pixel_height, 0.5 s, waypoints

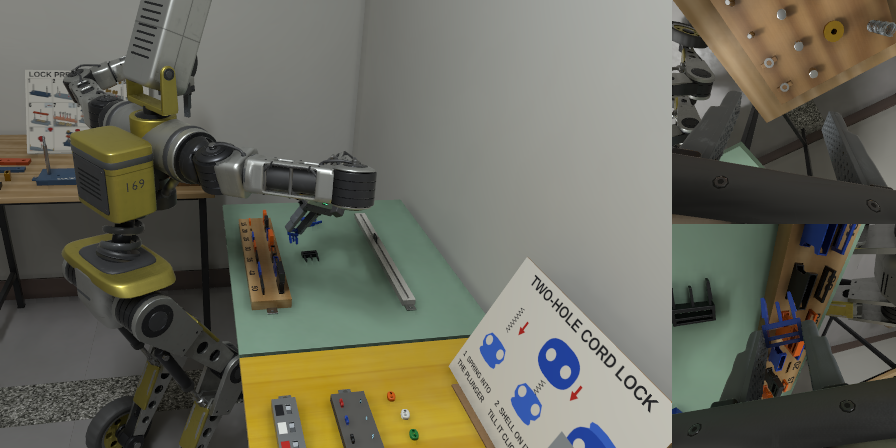R -56 686 1319, -55 83 0, -66 -44 -61, 31. L -465 566 1810, 0 100 0, 53 0 85, 70. Base. Camera 790, 3 45 89, 100 -7 0

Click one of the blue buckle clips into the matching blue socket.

R274209119550412518469 L177115224 B500500500
